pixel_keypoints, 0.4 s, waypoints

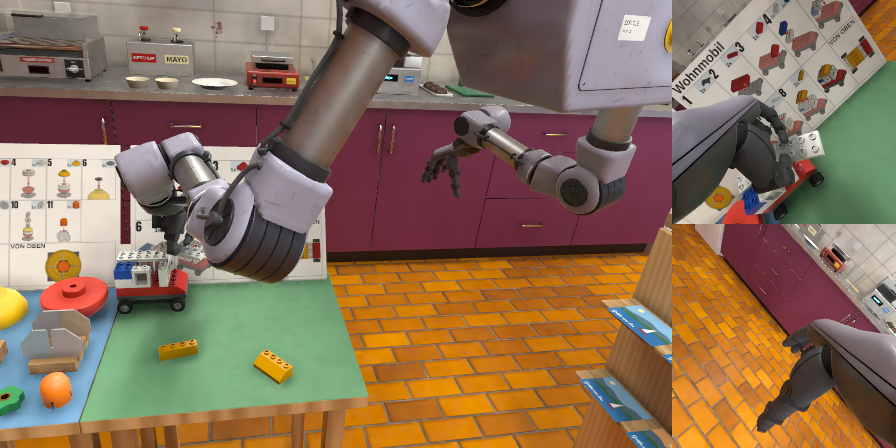R 282 -103 1306, -7 90 43, -52 -40 76, 96, tips 15 -12 123, 26 105 124, 5 106 125, -16 106 122, -40 102 103. L -298 48 942, -7 90 43, -1 43 -90, 7, tips 14 -29 109, 22 -58 110, 5 -45 63, -12 -43 56, -28 -40 51. Base. Camera 597, 7 -90 -43

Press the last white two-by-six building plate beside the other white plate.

R611376500619452500589430500 L308447487315539491315531483t504489495i499509495m500500500r500501501l500501501
